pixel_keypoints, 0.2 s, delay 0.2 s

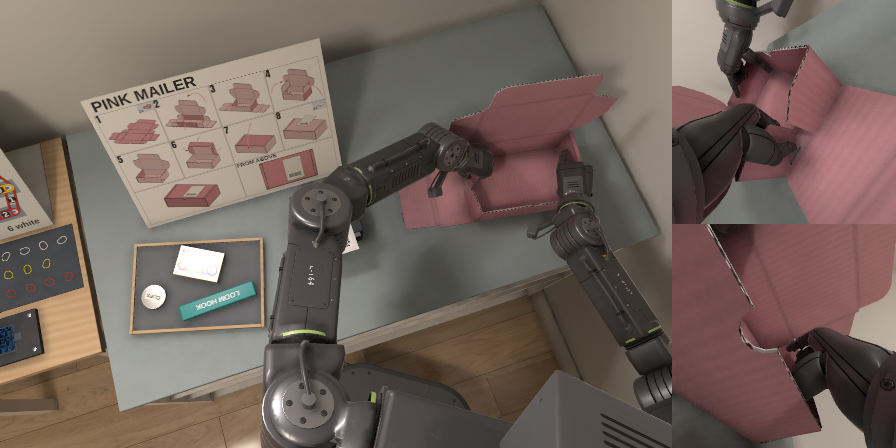R 475 -100 1130, 39 -17 90, -12 -98 -13, 61, tips 13 -11 103, 13 89 104, 5 37 62, -9 33 56, -18 33 50. L 280 -107 1156, 1 7 100, -100 -7 2, 0, tips 18 -39 102, 18 -49 106, 4 -43 104, -10 -37 100, -23 -40 91. Base. Camera 1888, 0 -30 -95

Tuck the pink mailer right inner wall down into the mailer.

R727438498730456497727401498t499500501i500499500m500500500r500501500l500499500 L644409499624424499637425499t500470480i498525487m500507496r500502500l500499501 B500500500
